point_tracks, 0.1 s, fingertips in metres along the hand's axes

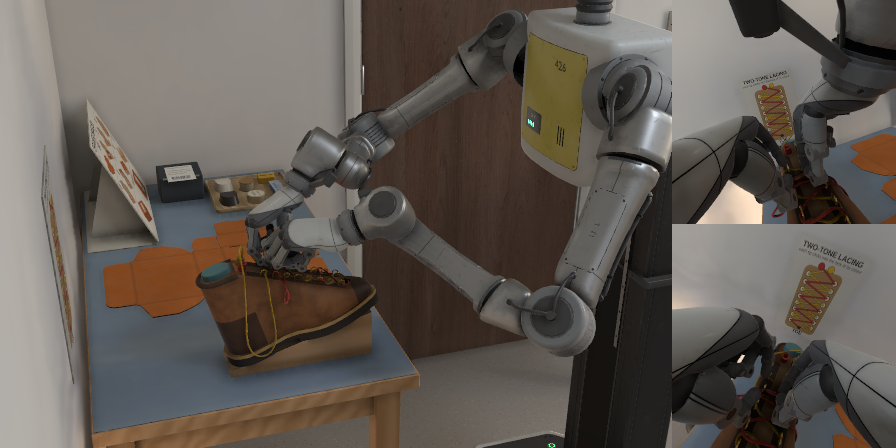R -119 78 1610, 5 99 16, -96 9 -25, 0, tips 18 43 123, 20 57 124, 7 48 68, -11 46 60. L -102 75 1573, -48 65 59, 87 25 43, 4, tips 17 -36 122, 19 -65 124, 7 -47 80, -11 -43 71. Base. Camera 935, -2 -91 -41
0: (266.9, 201.0, 1.591)
1: (276.4, 263.9, 1.613)
2: (265.9, 265.0, 1.608)
3 thumb: (0.018, 0.043, 0.123)
4 index: (0.020, 0.057, 0.124)
5 middle: (0.007, 0.048, 0.068)
6 ring: (-0.011, 0.046, 0.060)
10: (309.2, 221.0, 1.502)
11: (285.1, 265.4, 1.578)
12: (273.2, 262.3, 1.568)
13 thumb: (0.017, -0.036, 0.122)
14 index: (0.019, -0.065, 0.124)
15 middle: (0.007, -0.047, 0.080)
16 ring: (-0.011, -0.043, 0.071)
base: (0.000, 0.000, 0.000)

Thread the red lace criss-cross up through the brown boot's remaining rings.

0: (267.0, 199.0, 1.578)
1: (276.1, 260.7, 1.613)
2: (265.6, 261.9, 1.608)
3 thumb: (0.019, 0.050, 0.120)
4 index: (0.021, 0.052, 0.121)
5 middle: (0.007, 0.048, 0.069)
6 ring: (-0.011, 0.046, 0.062)
10: (309.6, 223.2, 1.502)
11: (284.5, 264.0, 1.583)
12: (272.6, 261.0, 1.572)
16 ring: (-0.010, -0.043, 0.071)
